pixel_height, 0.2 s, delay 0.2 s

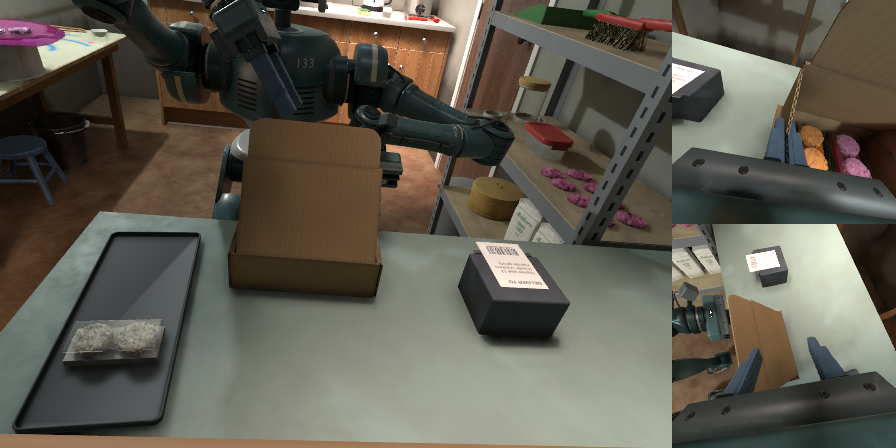R -43 172 534, 55 82 -18, -4 -19 -98, 64. L 99 354 585, 5 36 -93, -100 -2 -6, 2. Base. Camera 463, 6 55 83, 99 -11 0

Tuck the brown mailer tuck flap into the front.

R304104291502490504500 L371211107501500500501 B500500500
